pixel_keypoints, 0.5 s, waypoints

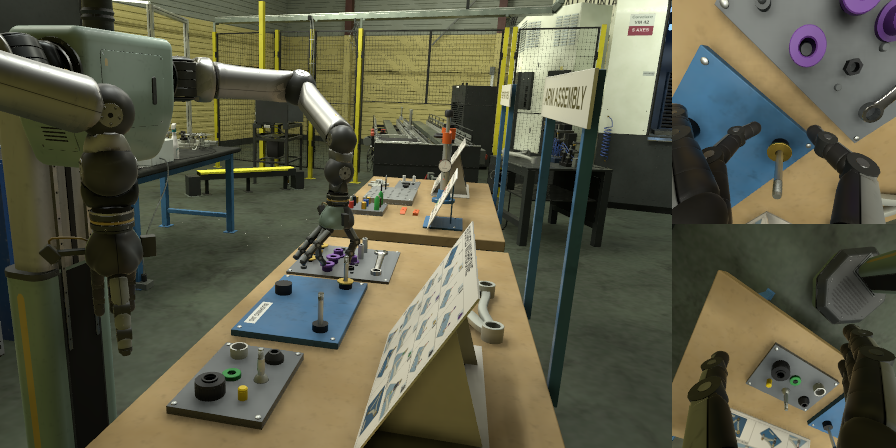R -326 148 811, -4 97 25, -45 -24 86, 126, tips 0 -75 145, 23 74 147, 0 74 147, -23 74 147. L -1 92 1424, -4 97 23, 90 -7 44, 53, tips 0 36 145, 23 -102 130, 0 -34 146, -23 -102 130. Base. Camera 499, 3 -97 -24

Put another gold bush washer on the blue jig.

R279530502290675501280617501i500500500m500500500r500500500 L476471608487527607462531607t500501500i500500500m500500500r500499499 B500500500
